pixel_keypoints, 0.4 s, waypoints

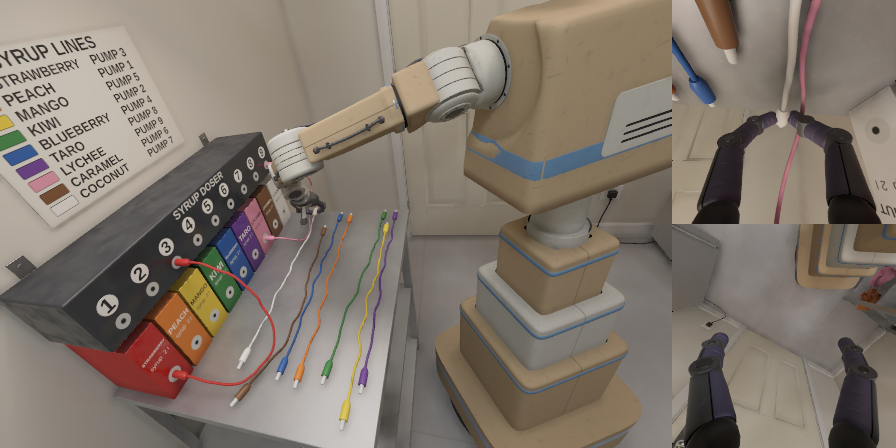R 750 -425 870, 22 79 57, -94 32 -8, 126, tips 0 -74 146, 0 74 147. L -77 -44 1093, 21 28 94, -97 15 17, 9, tips 0 12 146, 0 -14 146. Base. Camera 609, -22 -79 -57

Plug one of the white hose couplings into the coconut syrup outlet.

R776200500 L468460494473479494478476498t500486494i500522490
